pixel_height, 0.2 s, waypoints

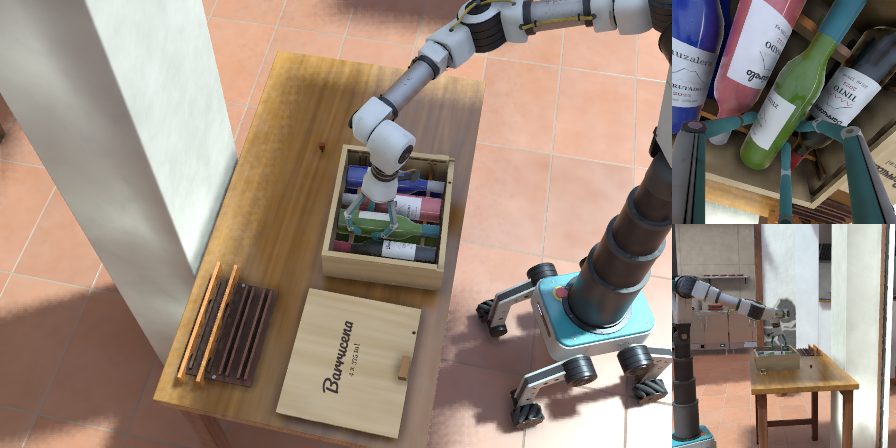R 32 1547 935, -18 98 -10, -16 -13 -98, 50, tips 0 -50 199, 19 13 198, -17 14 197. Base. Camera 1611, -2 85 52, 100 3 0

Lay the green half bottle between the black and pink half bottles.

R366228060500500500485t500547490i495473493m499474496 B500500500
